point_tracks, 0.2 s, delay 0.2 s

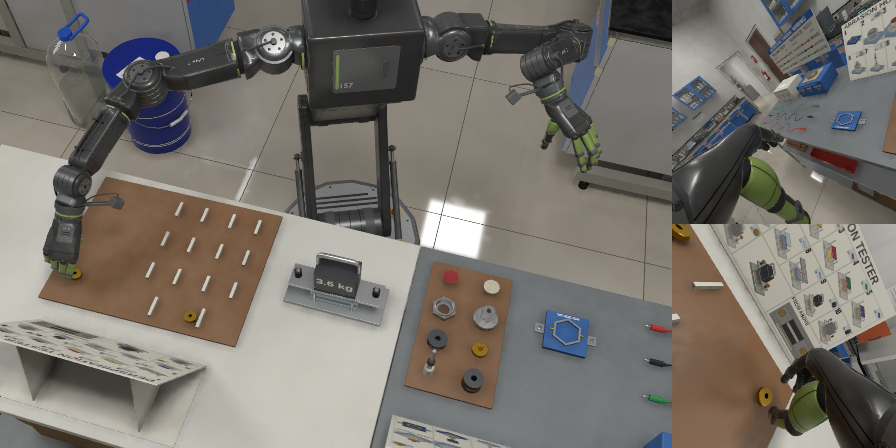R -632 100 1665, -29 54 79, 1 83 -56, 22, tips 15 21 124, 15 73 126, 6 43 74, -10 40 66, -22 39 59. L 528 -157 1611, 14 71 69, -60 -49 63, 96, tips 15 12 123, 21 -106 124, 4 -106 125, -13 -107 122, -28 -104 102. Base. Camera 1510, 2 -56 -83
0: (69.5, 238.5, 1.570)
1: (71.9, 257.1, 1.677)
2: (68.3, 272.4, 1.653)
3: (0.015, 0.021, 0.124)
4: (0.015, 0.073, 0.126)
5: (0.006, 0.043, 0.074)
6: (-0.010, 0.040, 0.066)
7: (-0.022, 0.039, 0.059)
10: (568.2, 112.3, 1.528)
11: (543.9, 144.2, 1.647)
12: (584.4, 165.9, 1.574)
13: (0.015, 0.012, 0.123)
14: (0.021, -0.106, 0.124)
15: (0.004, -0.106, 0.125)
16: (-0.013, -0.107, 0.122)
17: (-0.028, -0.104, 0.102)
base: (0.000, 0.000, 0.000)

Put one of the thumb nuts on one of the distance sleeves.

0: (73.1, 244.9, 1.592)
1: (74.9, 261.7, 1.700)
2: (71.1, 278.7, 1.673)
3: (0.014, 0.017, 0.124)
4: (0.015, 0.076, 0.126)
5: (0.006, 0.044, 0.074)
7: (-0.021, 0.039, 0.059)
10: (568.3, 112.4, 1.528)
11: (543.9, 144.2, 1.647)
12: (584.4, 166.0, 1.574)
